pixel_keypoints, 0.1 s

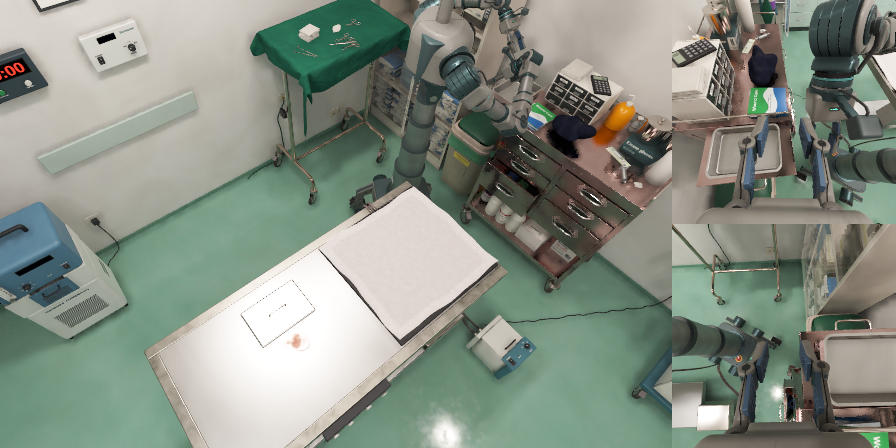R 752 -685 1892, -37 5 93, 79 -51 34, 40. L 826 -799 1809, 40 91 13, -86 42 -28, 40. Base. Camera 1453, 2 -54 -84

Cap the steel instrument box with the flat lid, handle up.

R676268500652287500660280500 L670198500675239500684234500 B481505524
